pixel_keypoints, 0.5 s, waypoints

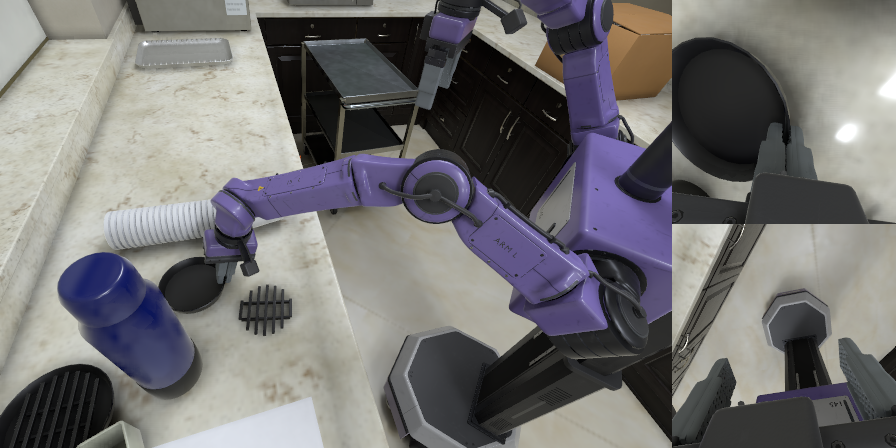R 180 -246 598, -7 67 73, 51 -61 61, 94. L -243 111 710, -34 70 63, 87 -2 50, 6. Camera 636, 7 -67 -74

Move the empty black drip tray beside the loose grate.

R619187500 L394507472390565472381566477
